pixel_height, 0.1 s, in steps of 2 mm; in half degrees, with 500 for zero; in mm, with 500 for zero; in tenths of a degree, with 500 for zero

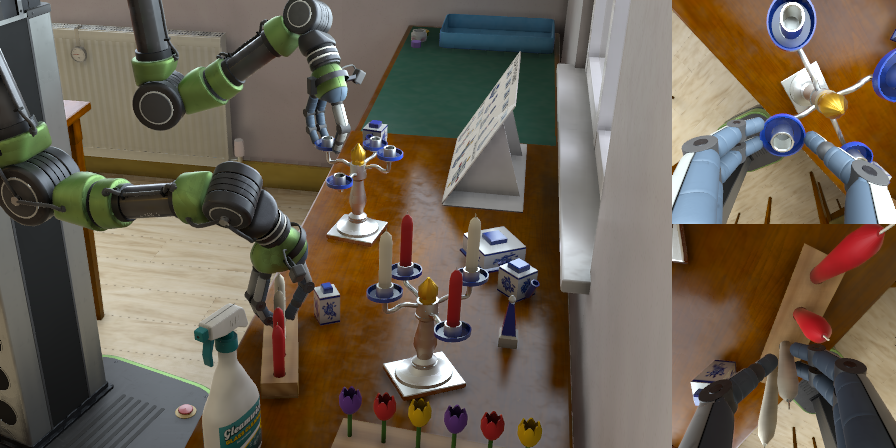R -89 781 1177, -1 100 0, -87 -1 -50, 13, tips 0 -15 146, 12 15 147, -12 15 147. L -17 664 1601, -1 100 2, 53 2 -85, 43, tips 0 30 145, 12 -29 147, -12 -30 147. Base. Camera 1578, 0 47 88, 100 0 0

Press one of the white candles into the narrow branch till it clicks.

R280314397500500500487t500506500i500494500m500494500 L327140457500500500485t500493499i500504499m500506499 B500500500
